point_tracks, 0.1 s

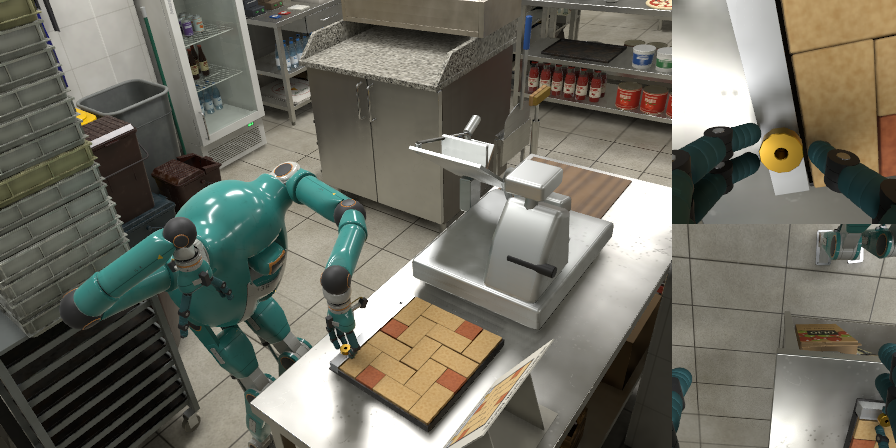R -315 213 1417, 12 82 56, 54 -52 66, 126, tips 0 -75 146, 12 74 147, -12 74 147. L 26 328 1550, 11 82 56, 55 42 -73, 33, tips 0 26 146, 12 -24 147, -12 -25 147. Base. Camera 1190, -12 -82 -56
0: (192.2, 272.5, 1.350)
1: (183.2, 330.4, 1.369)
2: (224.9, 292.8, 1.465)
3: (0.000, -0.075, 0.146)
4: (0.012, 0.074, 0.147)
5: (-0.012, 0.074, 0.147)
10: (339.9, 313.6, 1.483)
11: (350.5, 352.7, 1.531)
12: (339.3, 341.2, 1.570)
13: (0.000, 0.026, 0.146)
14: (0.012, -0.024, 0.147)
15: (-0.012, -0.025, 0.147)
base: (0.000, 0.000, 0.000)

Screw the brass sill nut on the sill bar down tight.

10: (340.2, 313.2, 1.484)
11: (354.1, 349.5, 1.539)
12: (336.4, 343.7, 1.563)
15: (-0.012, -0.025, 0.146)
